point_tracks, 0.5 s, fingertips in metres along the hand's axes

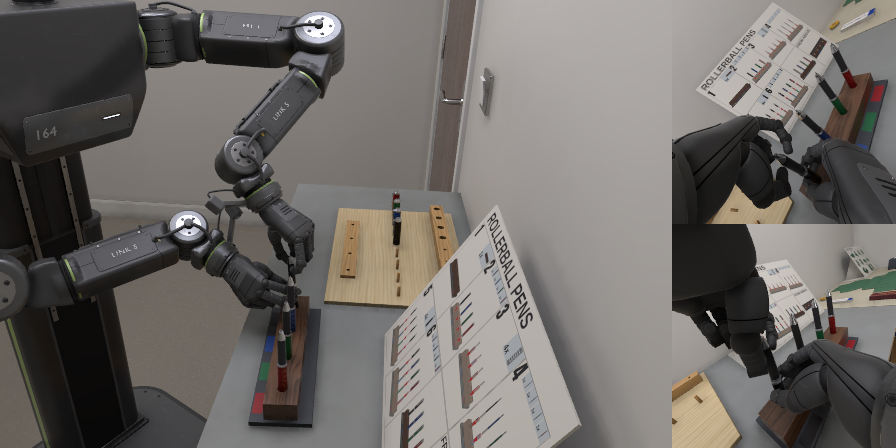R -76 116 948, 79 36 50, 32 45 -83, 7, tips 12 29 104, 20 48 105, 5 50 105, -9 36 47, -18 35 43. L -72 75 926, 7 89 46, -85 -19 49, 3, tips 7 -28 91, 24 -48 92, 6 -38 58, -8 -35 52, -18 -34 47. Base. Camera 616, 2 -89 -46
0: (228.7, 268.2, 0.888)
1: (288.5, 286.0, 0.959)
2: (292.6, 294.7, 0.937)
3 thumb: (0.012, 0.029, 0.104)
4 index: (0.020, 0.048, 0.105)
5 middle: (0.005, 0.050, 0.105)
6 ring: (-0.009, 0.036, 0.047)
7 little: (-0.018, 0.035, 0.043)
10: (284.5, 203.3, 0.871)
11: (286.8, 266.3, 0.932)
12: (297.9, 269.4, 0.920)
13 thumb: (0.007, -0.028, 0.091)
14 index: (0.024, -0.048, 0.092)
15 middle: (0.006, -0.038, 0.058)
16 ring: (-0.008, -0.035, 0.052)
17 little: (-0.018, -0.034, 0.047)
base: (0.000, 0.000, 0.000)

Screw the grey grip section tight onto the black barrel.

0: (227.9, 268.4, 0.888)
1: (288.4, 287.2, 0.956)
2: (291.4, 293.6, 0.939)
3 thumb: (0.013, 0.047, 0.098)
4 index: (0.018, 0.038, 0.101)
5 middle: (0.004, 0.041, 0.101)
6 ring: (-0.009, 0.035, 0.047)
10: (284.3, 203.2, 0.871)
11: (286.8, 266.2, 0.931)
12: (297.4, 269.2, 0.920)
13 thumb: (0.017, -0.030, 0.089)
14 index: (0.017, -0.046, 0.090)
15 middle: (0.006, -0.038, 0.057)
17 little: (-0.018, -0.034, 0.048)
